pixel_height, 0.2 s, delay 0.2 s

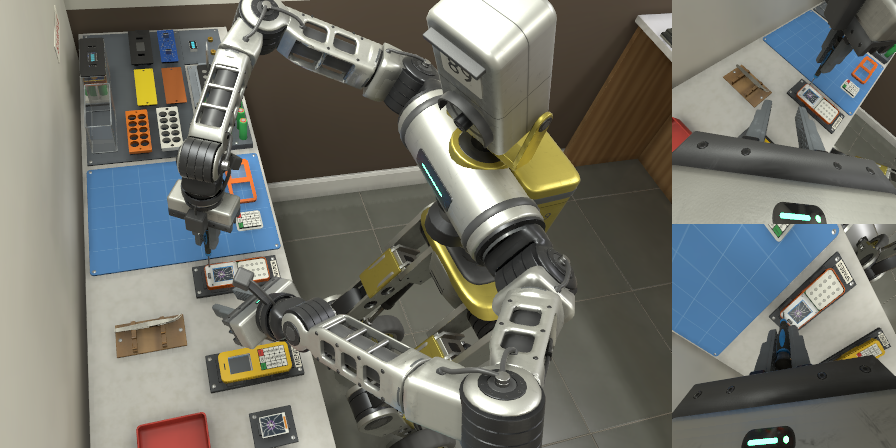R -123 899 645, 0 100 0, 97 0 -26, 16. L -65 867 500, -58 64 50, 66 0 76, 34. Base. Camera 1006, 10 78 61, 99 -12 0

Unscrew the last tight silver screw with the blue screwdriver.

R207239104500391499485 L229301139 B500500500
